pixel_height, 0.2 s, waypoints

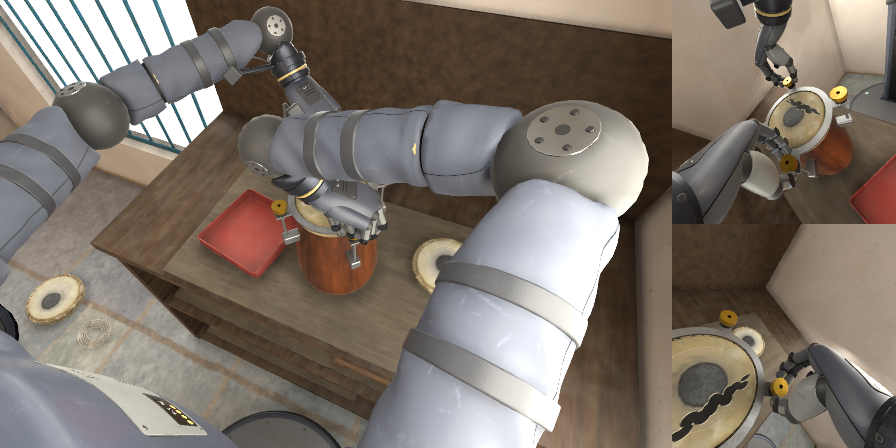R 10 492 355, 0 100 0, 100 0 -4, 23, tips 15 26 124, 24 66 125, 6 64 125, -10 40 66, -21 39 60. L -62 492 547, 0 100 0, -68 0 73, 23, tips 15 -27 124, 24 -66 125, 6 -63 126, -10 -40 66, -21 -39 60. Base. Camera 789, -3 80 60, 100 4 0

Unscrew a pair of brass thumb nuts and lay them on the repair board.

R353229297500478500482t501513497i499494499m500497498r500500497l500500497 L314151297500478500483t501491498i499501500m500501498r500500497l500500497 B500500500
